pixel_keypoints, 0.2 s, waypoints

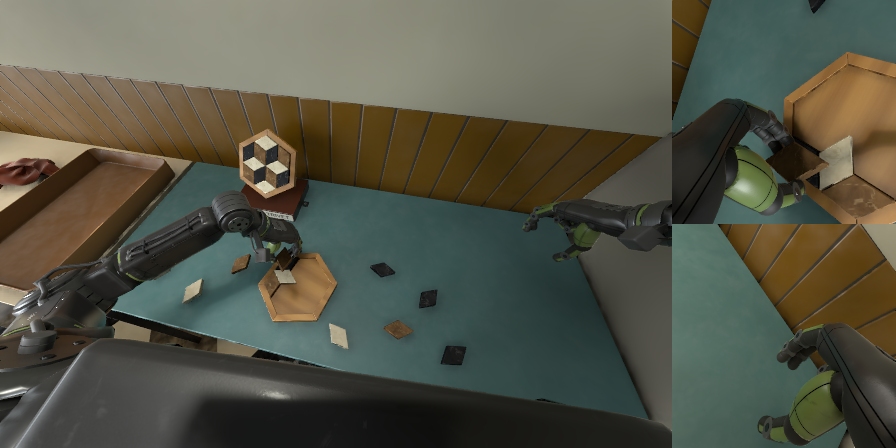R 445 35 477, 0 59 81, -23 -78 58, 61, tips 15 9 124, 24 84 126, 7 85 125, -10 40 66, -21 39 59. L -145 87 618, -21 67 72, -82 28 -50, 34, tips 15 -21 124, 24 -71 125, 6 -71 125, -10 -42 56, -22 -42 51. Base. Head 7 54. Camera 624, 0 -58 -81

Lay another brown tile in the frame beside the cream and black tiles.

R759467501t500500500i500500500m500500500l500500500 L464510502452556506466549494t501487498i500507498m500505498r500500500l500500500 E500501
